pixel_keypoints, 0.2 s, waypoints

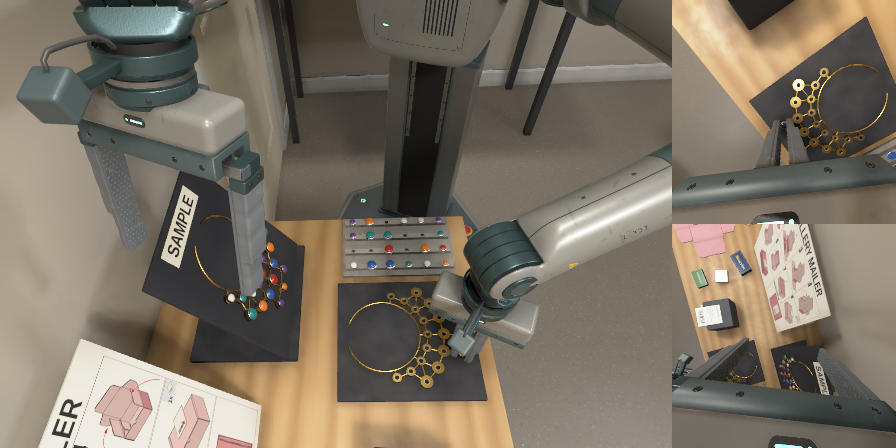R -142 31 423, -5 78 63, -92 -29 28, 128. L 202 200 692, 5 62 79, -89 -32 31, 11. Base. Camera 697, -5 -61 -79

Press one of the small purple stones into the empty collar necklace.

R330382500 L640636501611678504639696498 B500500500
